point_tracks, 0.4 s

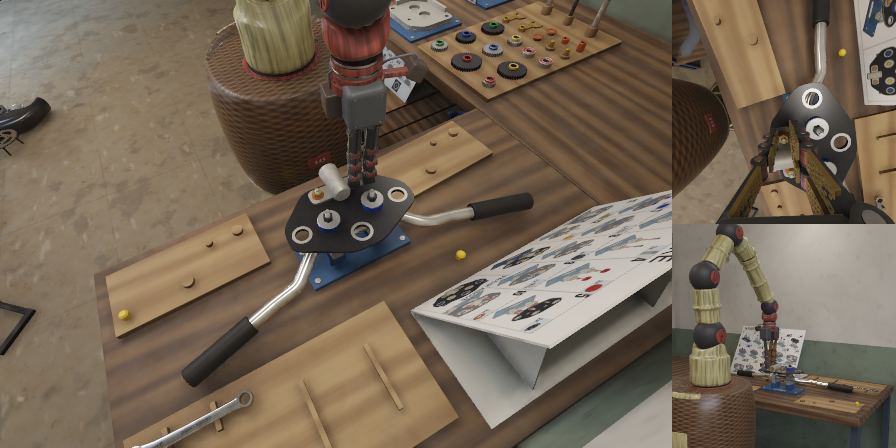R 37 -90 590, 6 57 82, 28 78 -56, 18. Camera 1422, -7 -57 -82
0: (356.5, 109.2, 0.491)
1: (353.9, 161.3, 0.600)
2: (361.0, 177.0, 0.579)

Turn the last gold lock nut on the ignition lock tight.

0: (354.7, 107.2, 0.493)
1: (348.2, 161.4, 0.600)
2: (364.0, 173.1, 0.583)
